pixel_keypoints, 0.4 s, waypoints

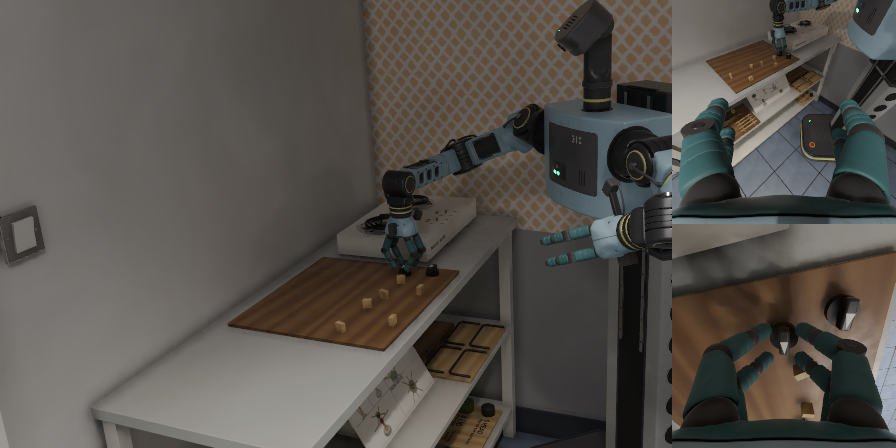R 182 104 2076, 9 95 29, 78 12 -61, 24, tips 18 -20 131, 19 20 131, -19 20 131, -19 -20 131. L 428 36 1345, -26 17 95, 94 -16 29, 112, tips 19 66 131, 19 -66 131, -19 -66 131, -19 66 131. Base. Camera 775, -9 -95 -30

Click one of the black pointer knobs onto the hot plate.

R564498502559559503575563500t500500501i500501500m500501500r500499500 L787513500776521500712539500 B500500500
